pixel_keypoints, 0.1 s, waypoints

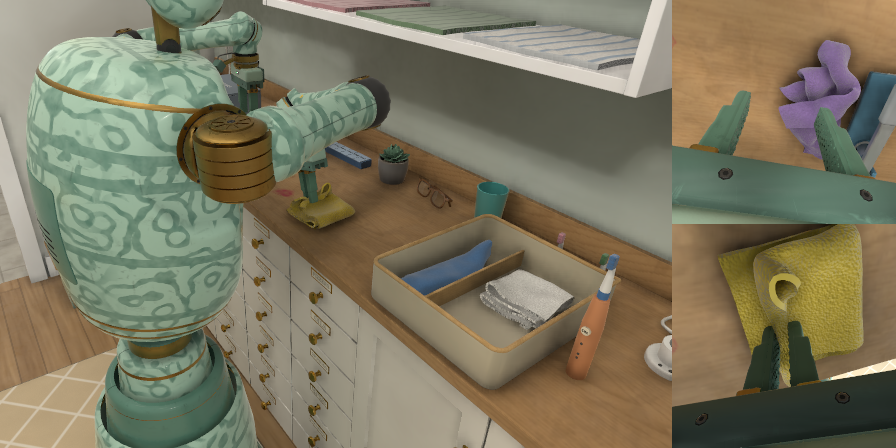R -61 -64 1243, 14 94 32, 65 16 -75, 10. L -239 -307 1419, -3 88 48, -51 -43 75, 60. Base. Camera 600, 3 -87 -49

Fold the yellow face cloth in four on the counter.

R465386503471459500477461504 L410264499 B500500500
